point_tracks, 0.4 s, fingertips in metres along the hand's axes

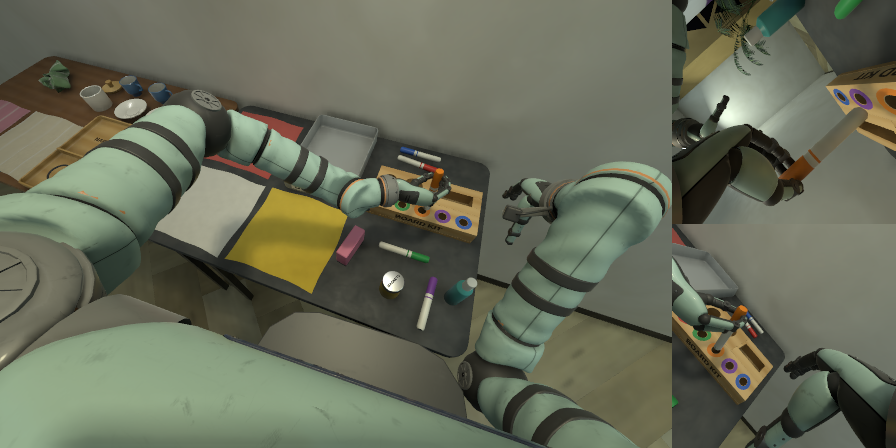R 317 -15 494, 1 51 86, 30 -82 48, 81, tips 13 -10 103, 18 89 104, 3 90 105. L 220 -98 596, 67 -57 48, -75 -54 40, 13, tips 12 -26 105, 18 -51 106, 4 -51 106. Base. Head 17 57. Camera 655, -1 -51 -86
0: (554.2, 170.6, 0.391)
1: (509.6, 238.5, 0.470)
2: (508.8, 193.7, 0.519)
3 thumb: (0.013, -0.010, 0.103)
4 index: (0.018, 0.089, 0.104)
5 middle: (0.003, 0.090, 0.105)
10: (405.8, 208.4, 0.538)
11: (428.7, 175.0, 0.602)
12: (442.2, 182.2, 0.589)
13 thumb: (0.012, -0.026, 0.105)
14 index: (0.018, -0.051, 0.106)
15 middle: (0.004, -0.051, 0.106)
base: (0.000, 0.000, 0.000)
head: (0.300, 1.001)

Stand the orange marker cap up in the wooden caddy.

0: (554.3, 170.6, 0.391)
1: (509.6, 238.5, 0.470)
2: (508.8, 193.7, 0.519)
10: (402.3, 207.5, 0.554)
11: (431.4, 176.8, 0.609)
12: (438.8, 181.9, 0.602)
13 thumb: (0.013, -0.041, 0.100)
14 index: (0.017, -0.043, 0.103)
15 middle: (0.004, -0.045, 0.104)
